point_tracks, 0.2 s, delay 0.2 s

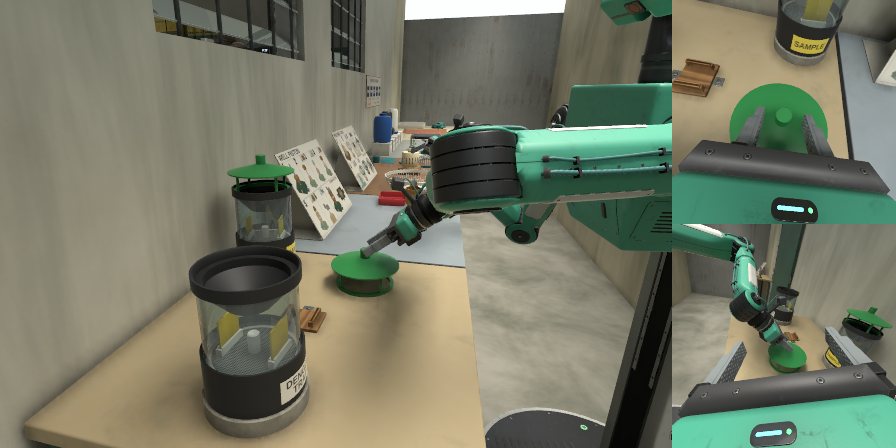R 263 -174 1074, -52 34 -78, -80 -52 31, 110. L 82 53 943, -76 53 39, 26 -31 92, 52. Base. Camera 1290, -1 -95 -32
0: (446.4, 149.7, 1.168)
1: (454.1, 170.1, 1.054)
2: (412.1, 147.3, 1.094)
10: (412.2, 218.3, 0.896)
11: (372.5, 240.0, 0.976)
12: (367.1, 251.0, 0.909)
base: (0.000, 0.000, 0.000)

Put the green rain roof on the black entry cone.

0: (446.4, 149.7, 1.167)
1: (454.2, 170.1, 1.054)
2: (412.2, 147.2, 1.094)
10: (406.5, 222.9, 0.902)
11: (367.5, 244.1, 0.982)
12: (361.8, 255.3, 0.915)
